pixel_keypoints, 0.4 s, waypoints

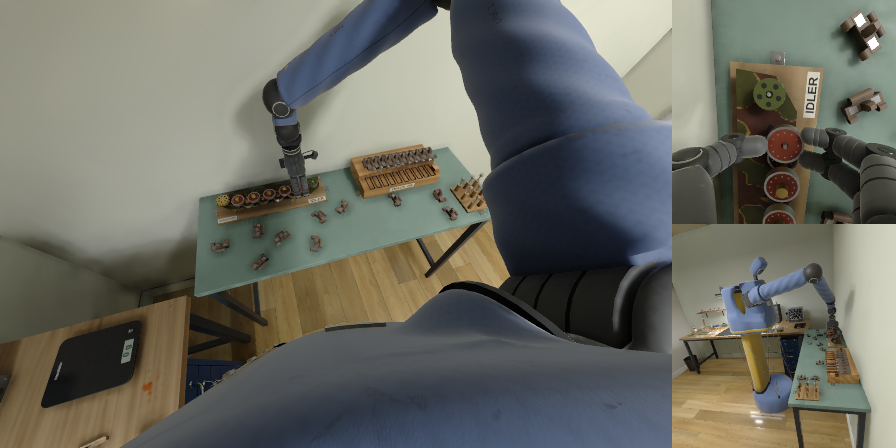R -143 -143 886, 0 53 85, 28 81 -51, 36, tips 0 -30 158, 15 28 160, -15 28 160. Base. Head -16 57. Camera 1527, 0 -54 -84

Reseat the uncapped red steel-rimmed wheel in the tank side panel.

R456402468461433468462444476t500507497i500495498m500495498 B500500500
